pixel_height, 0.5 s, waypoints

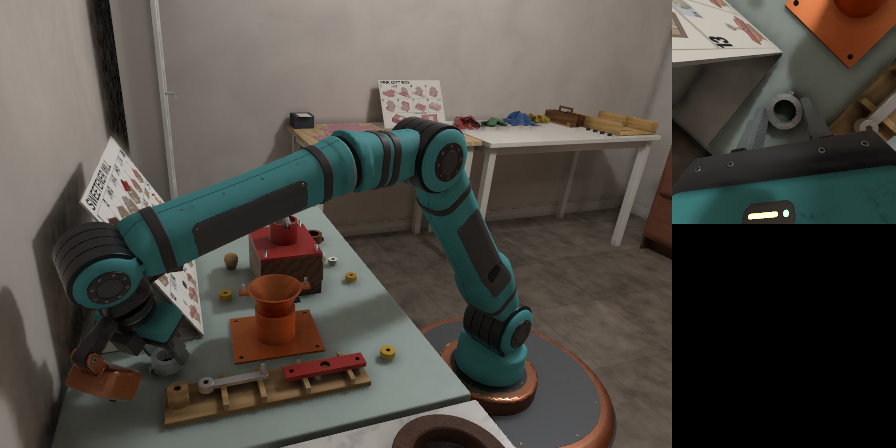R -247 478 585, 13 90 41, 95 0 -31, 47. Base. Camera 506, 2 39 92, 100 -4 0

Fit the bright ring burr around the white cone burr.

R161319088499500500491 B500500500
